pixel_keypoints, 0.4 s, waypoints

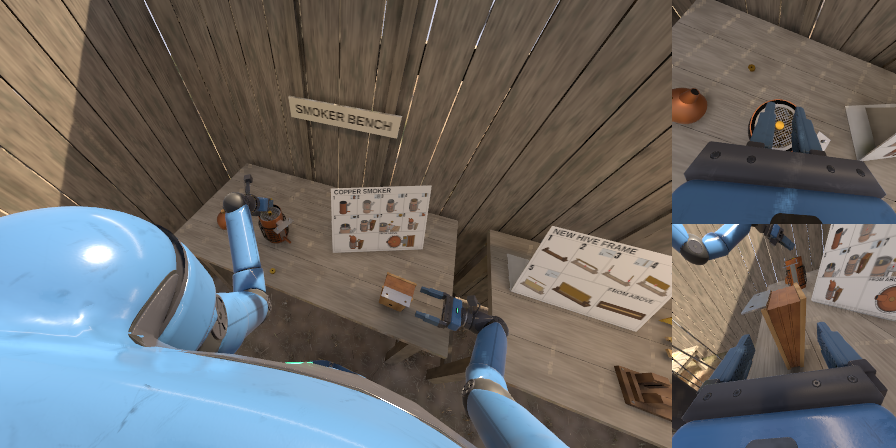R 301 274 788, -91 -26 33, 42 -66 63, 88. L -286 -87 923, 12 -11 99, 99 13 -11, 26. Base. Head 23 52. Camera 904, 0 -61 -79

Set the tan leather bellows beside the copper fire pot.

R593622559556622558563585554 L416468500 B500500500
